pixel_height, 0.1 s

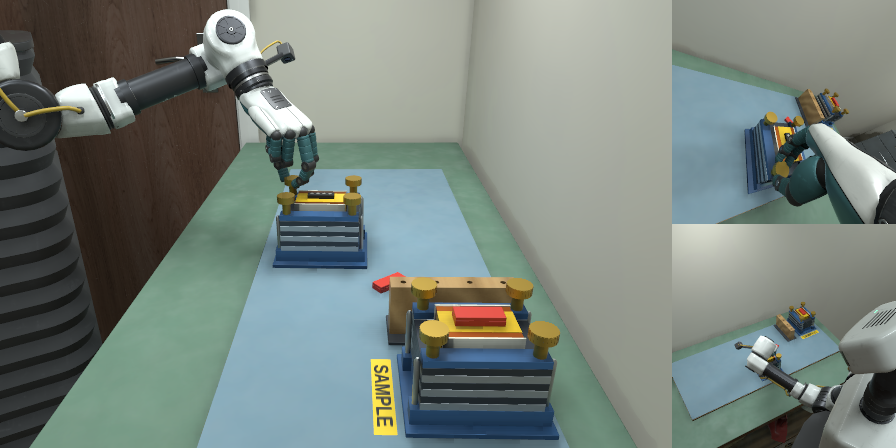R -71 277 794, 0 100 1, 77 1 -64, 15, tips 14 32 124, 23 61 125, 5 63 125, -10 43 56, -22 42 51. Base. Camera 398, -1 41 91, 100 1 0

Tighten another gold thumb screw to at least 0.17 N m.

R292175121500501500491t500499500i500501500m500501500r499500500l500500500 B500500500
